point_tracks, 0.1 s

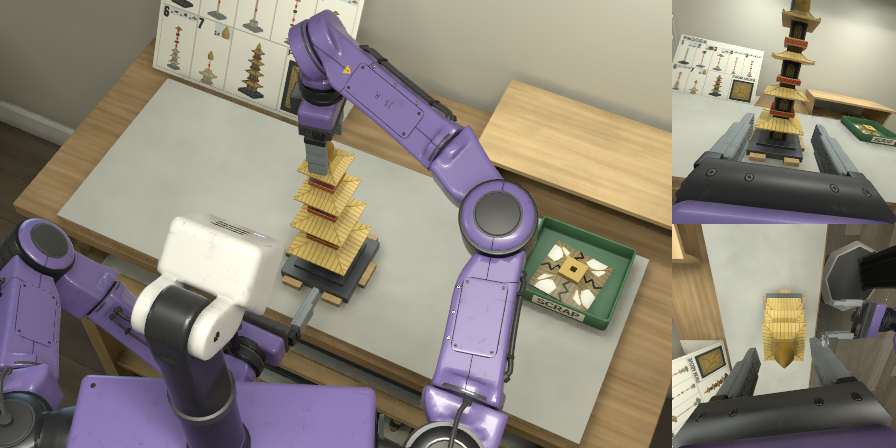R -15 -116 1440, 2 57 82, -28 79 -54, 70. L -76 100 1530, 46 -74 50, 89 36 -28, 80. Camera 1448, -2 -57 -82
0: (322.6, 90.4, 1.342)
1: (333.1, 123.2, 1.465)
2: (316.1, 168.3, 1.416)
10: (249.2, 346.8, 1.470)
11: (315.0, 298.3, 1.516)
12: (259.5, 274.2, 1.544)

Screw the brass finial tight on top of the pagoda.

0: (322.5, 88.4, 1.339)
1: (333.1, 121.5, 1.462)
2: (316.0, 166.6, 1.413)
10: (249.2, 346.8, 1.470)
11: (315.0, 298.3, 1.516)
12: (259.5, 274.3, 1.544)
